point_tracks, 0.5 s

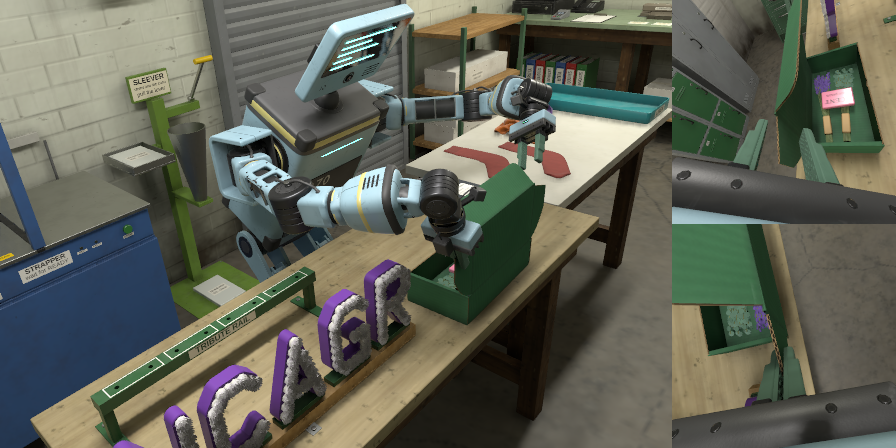R 263 78 1166, 35 64 68, 73 27 -63, 2. L 485 -158 1393, -19 89 -41, -53 26 81, 40. Base. Camera 829, -7 -88 -47
0: (448.5, 223.7, 1.084)
1: (455.9, 258.8, 1.173)
2: (465.2, 262.2, 1.159)
10: (531.3, 120.5, 1.442)
11: (519.7, 164.0, 1.417)
12: (539.0, 155.7, 1.369)
base: (0.000, 0.000, 0.000)

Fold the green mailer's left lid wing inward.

0: (448.6, 223.7, 1.084)
1: (456.4, 259.0, 1.172)
2: (464.8, 262.0, 1.160)
10: (546.5, 114.9, 1.412)
11: (529.1, 161.3, 1.422)
12: (551.3, 160.2, 1.378)
